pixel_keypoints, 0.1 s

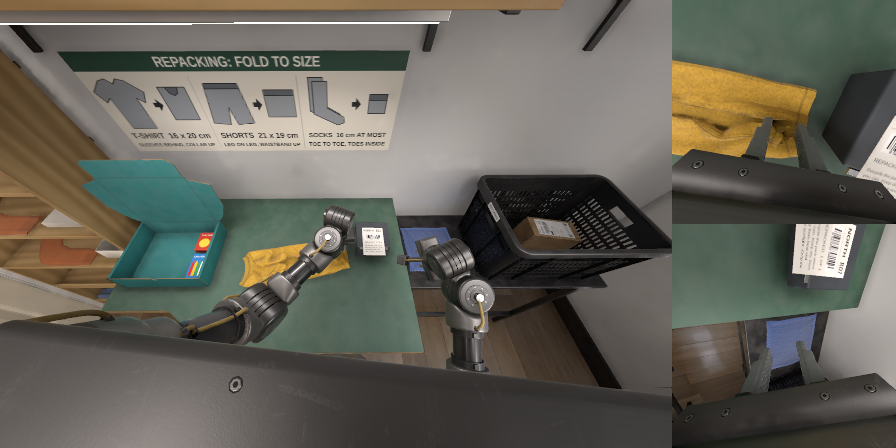R 266 105 696, 9 14 99, -27 -95 16, 35. L 3 88 819, -3 48 87, 99 -7 7, 33. Base. Head 6 54. Camera 768, 0 -58 -81

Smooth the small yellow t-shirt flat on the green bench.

R597550500 L501516522506538517493538516 B500500500 E501500
